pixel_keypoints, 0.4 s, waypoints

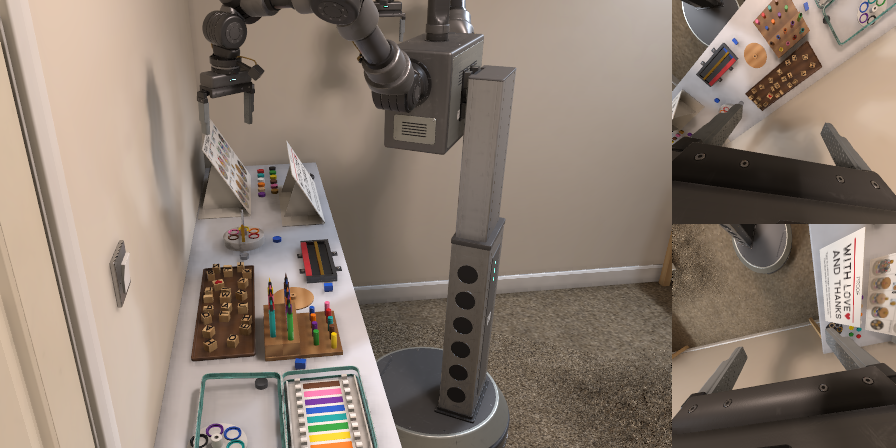R 166 -643 2119, 1 90 43, -99 6 -11, 110. L -249 -231 1403, -5 88 47, -69 31 -65, 110. Base. Camera 1706, -1 -91 -42

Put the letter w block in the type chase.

R547168499565222499528223499 L402342488376421509431409482 B500500500
